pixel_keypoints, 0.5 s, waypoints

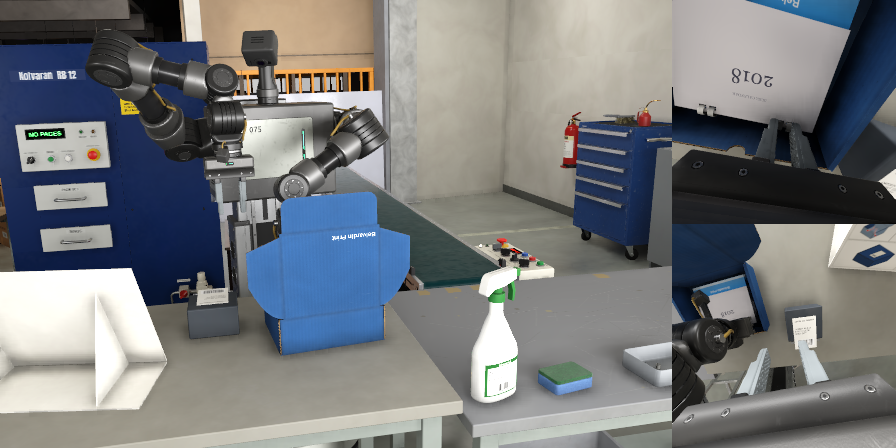R -244 -38 1385, 3 97 23, -96 9 -27, 40. L -103 188 1479, -1 93 36, -96 9 -27, 18. Base. Camera 626, -3 -97 -23

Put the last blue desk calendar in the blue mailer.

R392398501 L457548502449616499468612502 B500500500
